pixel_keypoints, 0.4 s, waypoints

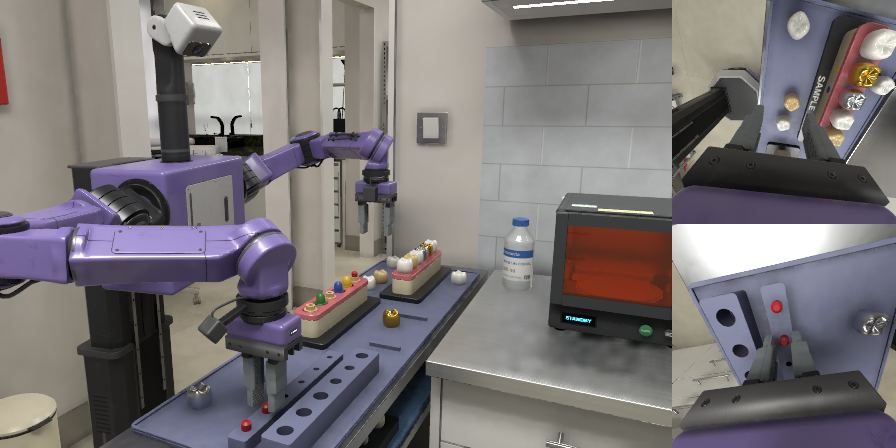R -98 242 773, 1 98 21, -89 -9 44, 24. L 101 14 1402, 1 98 21, 89 8 -44, 55. Base. Camera 445, -1 -98 -21

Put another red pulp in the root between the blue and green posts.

R427644502443770502417759502 L539437500 B500500500
